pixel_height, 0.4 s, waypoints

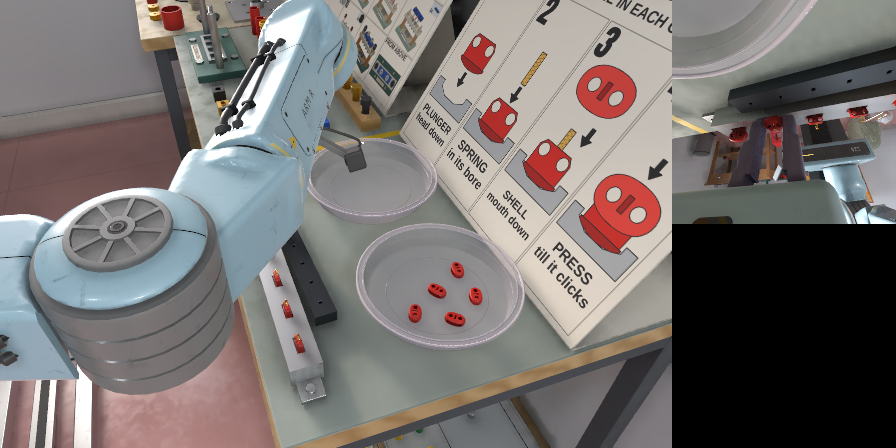R -97 405 507, -34 93 -12, 31 0 -95, 21. Base. Camera 445, -1 66 75, 100 2 0

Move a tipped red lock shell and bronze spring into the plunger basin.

R261197043500500500495 B500500500
